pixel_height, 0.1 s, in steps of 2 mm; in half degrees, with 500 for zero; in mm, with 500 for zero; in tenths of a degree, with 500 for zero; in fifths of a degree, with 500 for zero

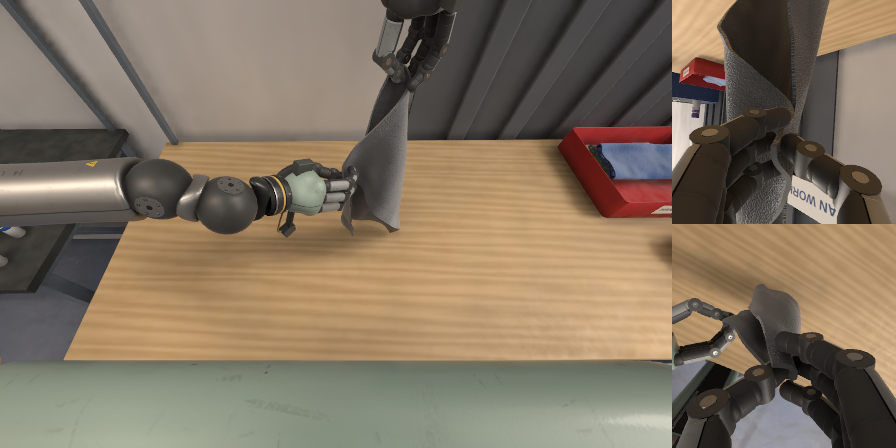R 96 216 396, 1 99 10, 84 -7 53, 0, tips 0 -5 143, 23 2 145, 0 12 148, -23 2 144. L 14 395 354, 68 43 59, -66 1 75, 1, tips 0 6 143, 23 -4 145, 0 -12 147, -23 -5 144. Base. Head 0 57. Camera 1508, 0 84 54, 100 0 0

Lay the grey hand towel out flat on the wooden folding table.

R401073646500515501500t500506497i500501500m500490496r500500500 L338176559499512501499t500493497i500500500m500509497 B500500500
